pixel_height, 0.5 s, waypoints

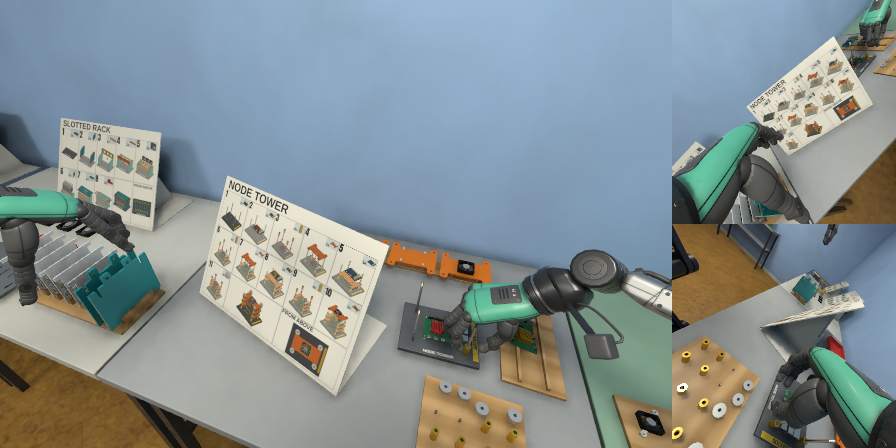R 230 490 318, -5 100 3, -96 -6 26, 24, tips 15 27 124, 24 66 125, 7 66 125, -10 40 66, -21 39 60. L -339 296 307, 0 100 0, -55 0 -84, 96, tips 15 12 123, 21 -106 124, 4 -106 125, -13 -107 122, -28 -104 102. Base. Head 5 34. Camera 611, 0 59 80, 100 0 0

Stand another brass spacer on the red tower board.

R448402083501566500499t500500500i500501500m500500500l500500500 L079266315 B500500500
